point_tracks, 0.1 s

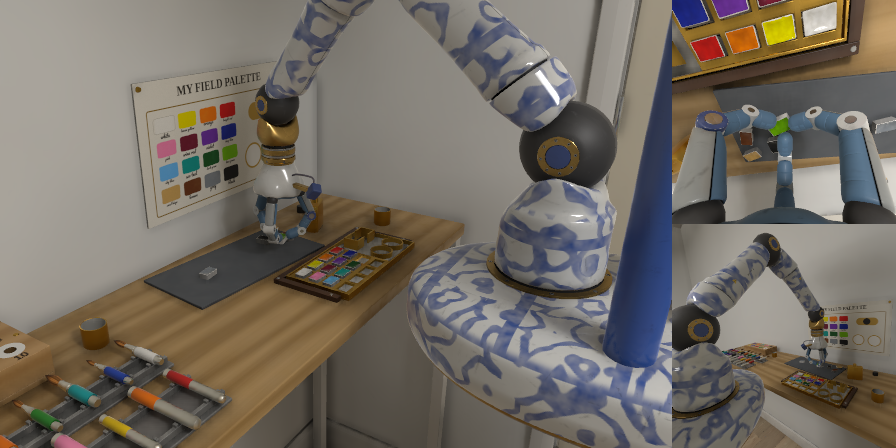R -103 27 1101, -1 92 38, -96 9 -27, 17, tips 0 -18 133, 12 7 132, -14 10 133. Base. Camera 474, 1 -93 -37
0: (277.9, 175.8, 1.055)
1: (289.1, 236.7, 1.106)
2: (269.4, 238.8, 1.096)
3: (0.000, -0.018, 0.133)
4: (0.012, 0.007, 0.132)
5: (-0.014, 0.010, 0.133)
base: (0.000, 0.000, 0.000)

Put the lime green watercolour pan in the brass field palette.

0: (311.4, 176.5, 1.044)
1: (317.9, 239.0, 1.090)
2: (305.7, 239.7, 1.087)
3: (0.000, -0.016, 0.132)
4: (0.012, 0.007, 0.131)
5: (-0.012, 0.007, 0.131)
